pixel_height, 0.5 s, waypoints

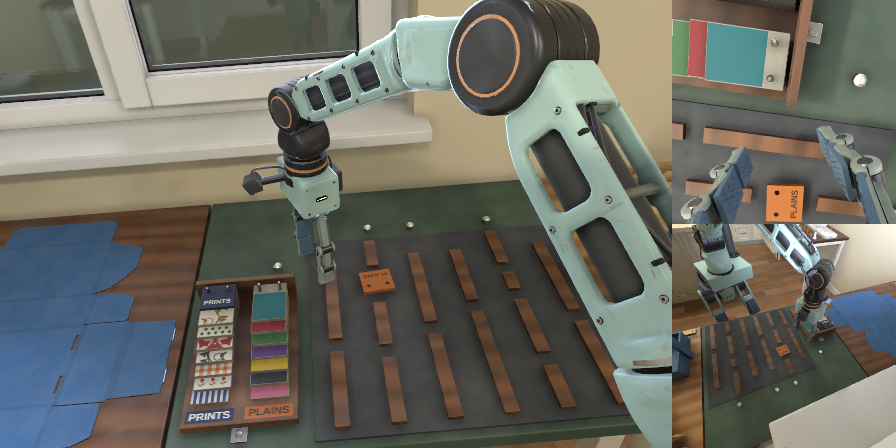R -68 603 676, -1 100 1, -45 -1 89, 68. Camera 703, -3 62 78, 100 5 0

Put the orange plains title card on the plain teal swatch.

R353252087500410499500
